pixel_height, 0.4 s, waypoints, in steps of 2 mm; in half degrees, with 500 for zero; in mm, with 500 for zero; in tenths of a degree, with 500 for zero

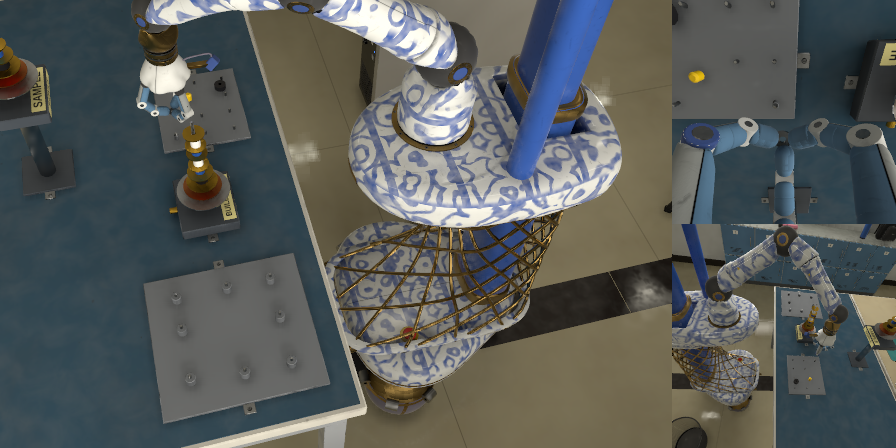R -286 1131 1058, -1 100 0, -26 0 -97, 10, tips 0 -14 132, 11 7 132, -10 6 132. Base. Camera 2028, 3 82 58, 100 -3 0

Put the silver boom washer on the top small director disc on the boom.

R176094512500500499490t500502499i498498498m502496498
